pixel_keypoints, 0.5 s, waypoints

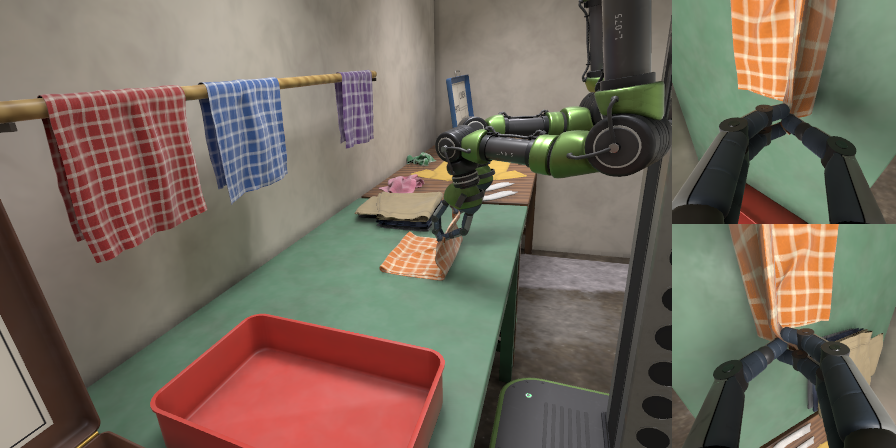R 369 -45 1239, -31 82 49, -84 -47 26, 0, tips 0 -5 144, 12 5 147, -12 -3 143. L 272 29 1054, -30 81 49, 84 47 -26, 0, tips 0 6 144, 12 -3 146, -12 -2 145. Base. Camera 521, -10 -94 -33

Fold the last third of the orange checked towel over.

R633426508618480507612476507t500528482i500475486m500485490 L618459510601521508594515509t500473483i500522487m500521487 B500500500
